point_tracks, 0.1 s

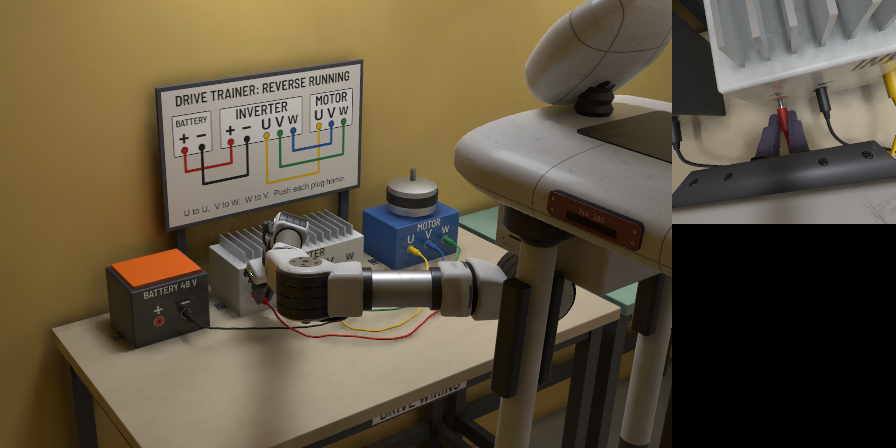R -156 155 1884, -29 64 72, 83 -21 52, 12. Base. Camera 942, 1 -92 -39
0: (275.7, 261.6, 1.798)
1: (255.6, 297.4, 1.876)
2: (268.8, 293.5, 1.893)
base: (0.000, 0.000, 0.000)

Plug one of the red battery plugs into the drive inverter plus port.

0: (273.6, 260.5, 1.804)
1: (256.0, 295.3, 1.885)
2: (264.2, 292.9, 1.895)
